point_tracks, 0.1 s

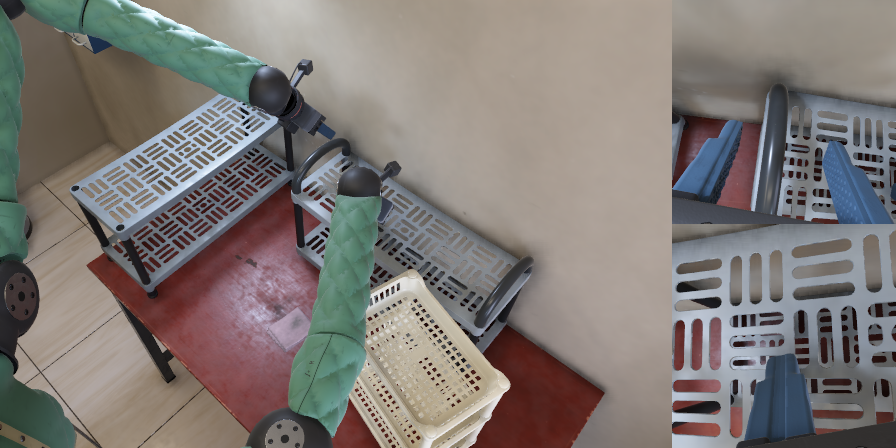R 77 -34 1255, 15 15 98, 83 52 -21, 0. L -38 -220 1239, 45 17 88, 68 58 -46, 60. Camera 1234, 0 -62 -78
0: (363.6, 197.8, 1.137)
1: (365.1, 205.9, 1.257)
2: (372.6, 210.4, 1.253)
10: (290.6, 105.6, 1.134)
11: (330.2, 133.8, 1.221)
12: (306.6, 116.2, 1.258)

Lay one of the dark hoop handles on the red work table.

0: (363.6, 197.8, 1.137)
1: (365.2, 205.8, 1.257)
2: (372.6, 210.3, 1.253)
10: (290.8, 108.4, 1.134)
11: (327.6, 138.4, 1.225)
12: (303.0, 121.3, 1.260)
